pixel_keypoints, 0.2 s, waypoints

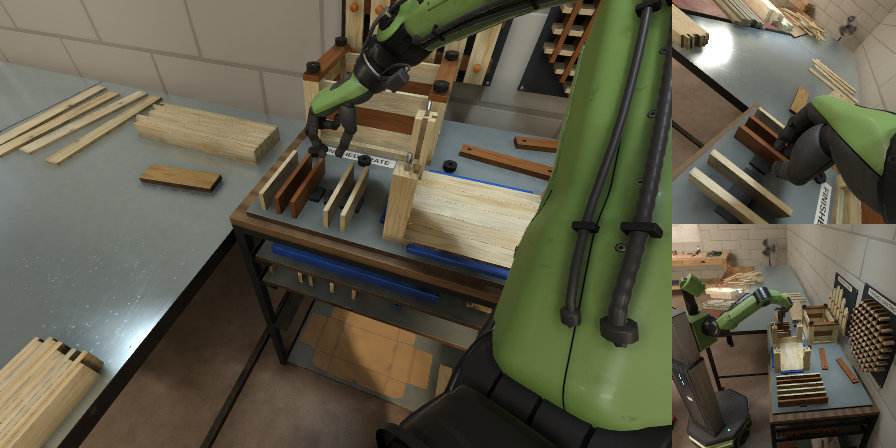R -9 -138 594, -3 71 70, -98 -16 12, 14, tips 15 33 124, 23 61 125, 6 61 125, -10 40 66. Base. Head -35 47. Camera 1317, 0 -68 -73

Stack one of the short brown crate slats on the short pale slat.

R496290499501390500486387499t500500500m500500500r500500500 B500500536
